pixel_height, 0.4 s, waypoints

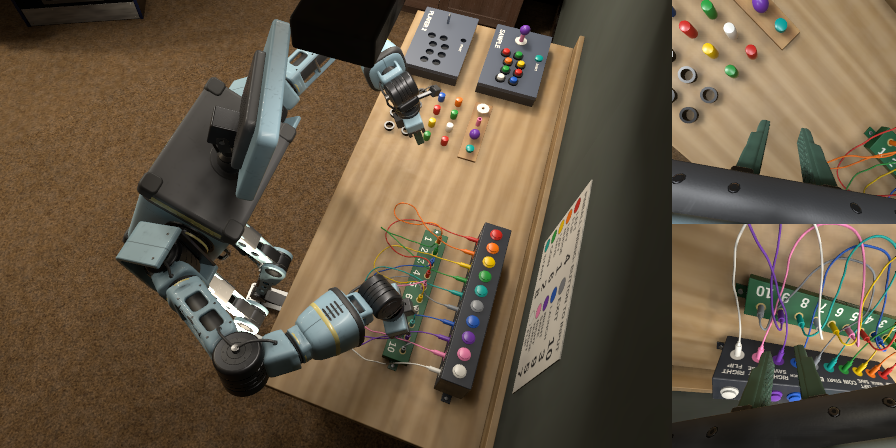R 154 1232 421, 34 94 6, -16 0 99, 25. L 230 1214 978, 33 94 4, 19 -2 -98, 33. Base. Camera 1396, -1 87 49, 100 1 0

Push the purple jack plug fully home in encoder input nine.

R369330205499500500512 L423117174501500499503 B501500500
